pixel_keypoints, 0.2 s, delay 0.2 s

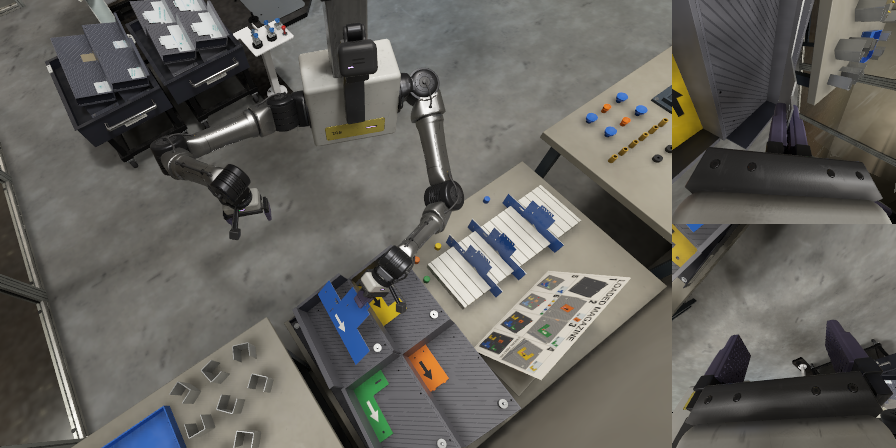R -245 -22 1079, 8 44 89, -98 17 0, 94. L 75 233 1138, -54 72 43, -72 -12 -69, 1. Base. Camera 1385, -8 -44 -89

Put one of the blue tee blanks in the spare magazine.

R401455500434482500395492500 L537598558512635550514636545
